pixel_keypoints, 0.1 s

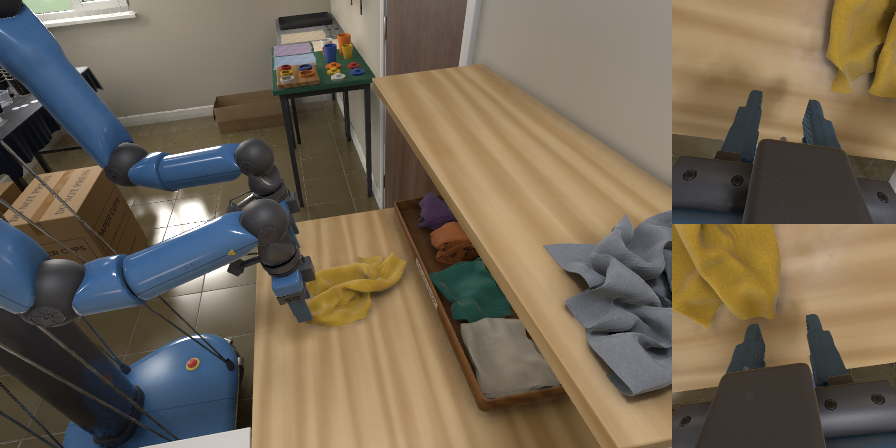R -65 161 723, 21 73 65, 14 63 -76, 42. L -103 32 858, 25 72 64, 12 64 -76, 41. Base. Camera 668, -8 -76 -65

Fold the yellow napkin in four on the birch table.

R448560501 L444473475461545477460518479 B500500500
